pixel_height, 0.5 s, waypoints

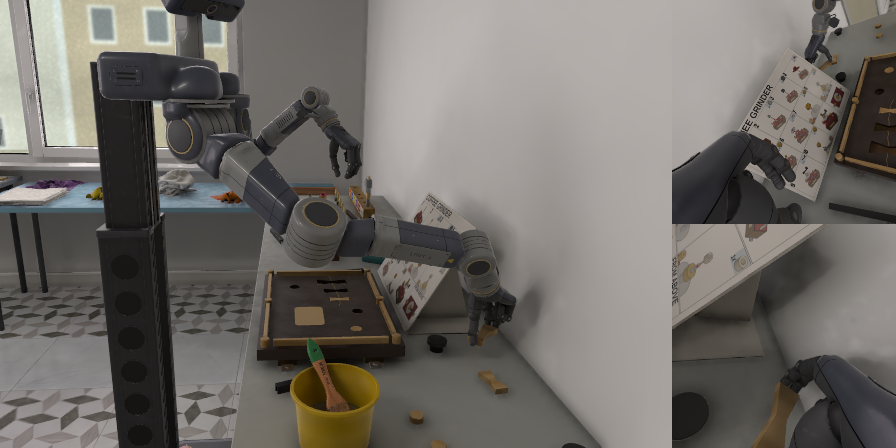R 321 494 976, 0 100 1, 64 -1 77, 73, tips 14 4 124, 23 92 125, 6 92 125, -10 43 56, -22 41 51. L 27 244 1461, 1 100 0, -82 1 57, 21, tips 15 -29 124, 24 -65 126, 7 -65 126, -10 -40 66, -21 -39 60. Base. Camera 555, 1 26 96, 100 -2 0

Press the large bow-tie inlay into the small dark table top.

R479251233500503500485t501523499i499488500m499487499r500500500l500500500 L342172311500500500499t500500500i499501500m500500500r500500500l500500500 B500500500
